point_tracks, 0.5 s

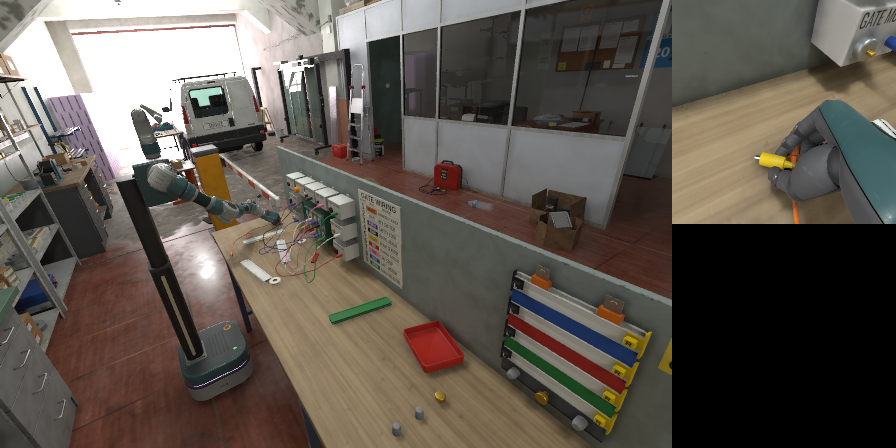R -389 -13 2161, 21 52 83, 96 4 -27, 3, tips 15 33 124, 16 58 126, 7 44 67, -10 40 59, -21 40 53. Base. Camera 1763, -11 -89 -44
0: (269.5, 211.0, 2.061)
1: (274.8, 220.9, 2.164)
2: (277.9, 221.1, 2.157)
3: (0.015, 0.033, 0.124)
4: (0.016, 0.058, 0.126)
5: (0.007, 0.044, 0.067)
6: (-0.010, 0.040, 0.059)
7: (-0.021, 0.040, 0.053)
base: (0.000, 0.000, 0.000)

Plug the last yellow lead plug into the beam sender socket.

0: (265.8, 201.2, 1.989)
1: (271.1, 210.2, 2.097)
2: (273.8, 210.9, 2.091)
3: (0.016, 0.042, 0.121)
4: (0.017, 0.049, 0.123)
5: (0.007, 0.045, 0.063)
6: (-0.011, 0.042, 0.057)
7: (-0.021, 0.041, 0.051)
